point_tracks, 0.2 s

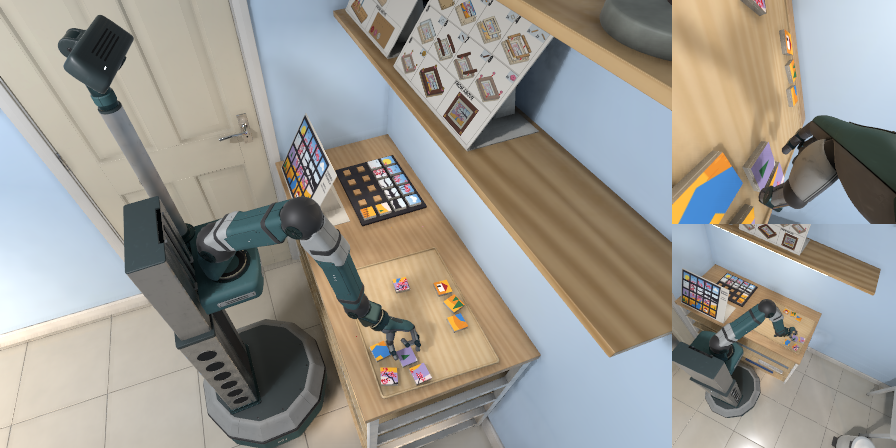R 215 388 1210, 26 94 21, 94 -30 18, 37, tips 15 11 125, 15 83 125, 7 44 75. Base. Camera 1227, -6 -65 -76
0: (396.6, 315.3, 1.185)
1: (397.1, 354.0, 1.205)
2: (414.1, 347.2, 1.215)
3: (0.015, 0.011, 0.125)
4: (0.015, 0.083, 0.125)
5: (0.007, 0.044, 0.075)
base: (0.000, 0.000, 0.000)

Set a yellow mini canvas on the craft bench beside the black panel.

0: (396.5, 316.3, 1.189)
1: (397.0, 354.8, 1.210)
2: (413.9, 348.0, 1.220)
4: (0.015, 0.082, 0.125)
